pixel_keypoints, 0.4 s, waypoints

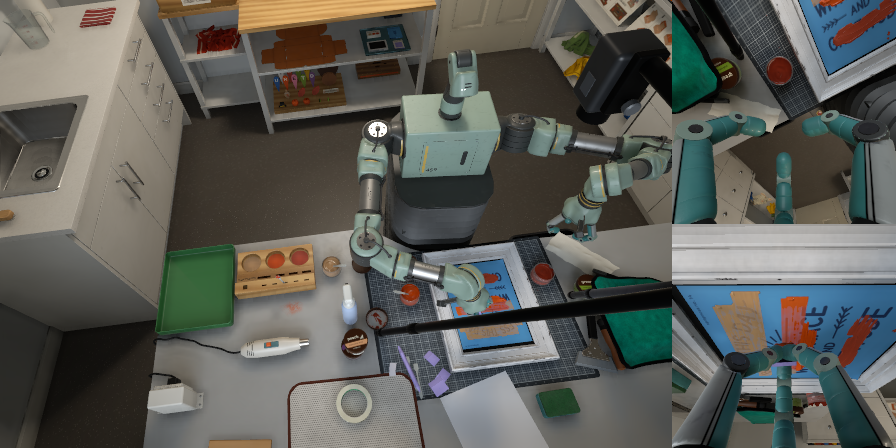R 438 261 1248, 40 46 79, 37 -87 32, 2, tips 0 -8 146, 6 1 146, -10 6 147. L 682 18 1191, 7 53 84, -99 12 0, 44, tips 0 30 133, 26 -15 133, -26 -15 133. Base. Camera 1280, -7 -53 -84

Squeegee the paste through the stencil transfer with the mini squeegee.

R663609497666629498666625496t500512493i484493489m518488488 L746474500715511500739506500t500500500i500500500m500500500 B500500500
